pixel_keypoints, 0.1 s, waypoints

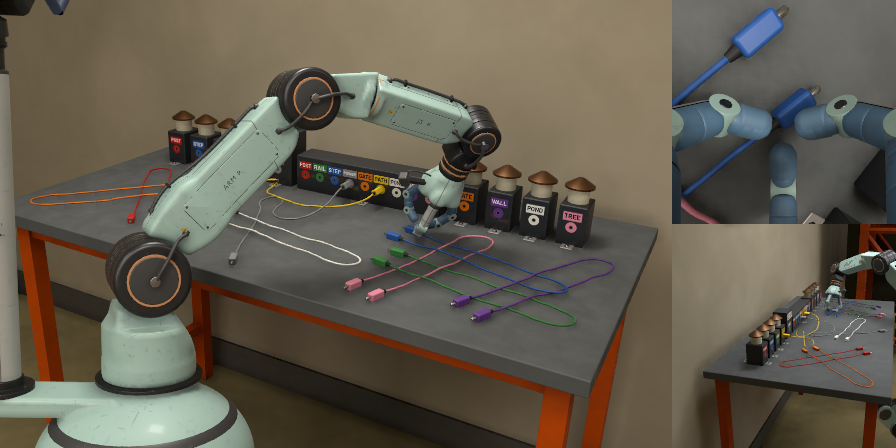R 169 4 1508, -36 70 62, 26 -56 79, 17, tips 0 -17 133, 14 8 133, -15 8 132. Base. Camera 582, 2 -93 -37

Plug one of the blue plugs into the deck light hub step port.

R605453506577524505581506508t500501500i500500500m500500500 B500500500
